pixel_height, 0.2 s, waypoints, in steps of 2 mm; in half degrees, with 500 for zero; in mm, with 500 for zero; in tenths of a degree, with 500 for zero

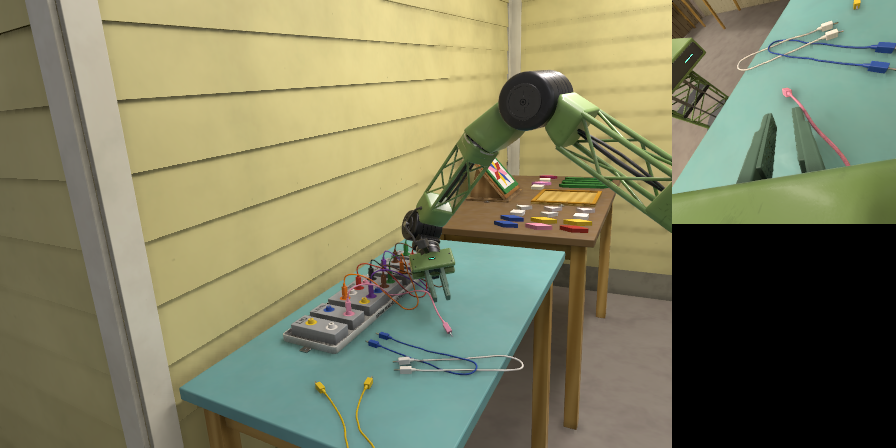R 222 522 1139, 5 56 -83, -100 10 1, 22. Base. Camera 1400, -2 26 97, 100 8 0

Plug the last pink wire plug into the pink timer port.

R439303436501487510500 B500500500
